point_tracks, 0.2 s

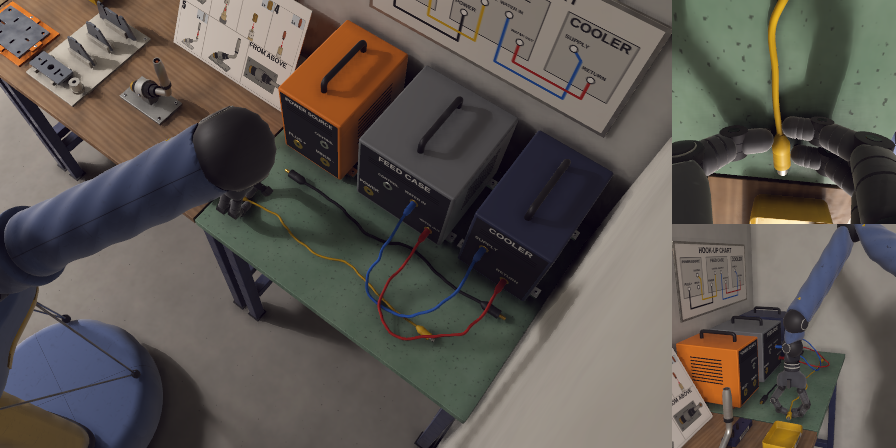R -238 -59 1659, -8 39 92, -56 74 -37, 12, tips 0 -22 159, 15 7 160, -15 18 160. Base. Camera 2281, -1 -45 -90
0: (240.9, 179.3, 1.549)
1: (247.2, 195.8, 1.665)
2: (239.5, 204.9, 1.653)
3: (0.000, -0.022, 0.159)
4: (0.015, 0.007, 0.160)
5: (-0.015, 0.018, 0.160)
base: (0.000, 0.000, 0.000)

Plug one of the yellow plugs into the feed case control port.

0: (241.1, 179.5, 1.549)
1: (247.0, 196.2, 1.665)
2: (239.8, 204.7, 1.654)
4: (0.015, 0.002, 0.160)
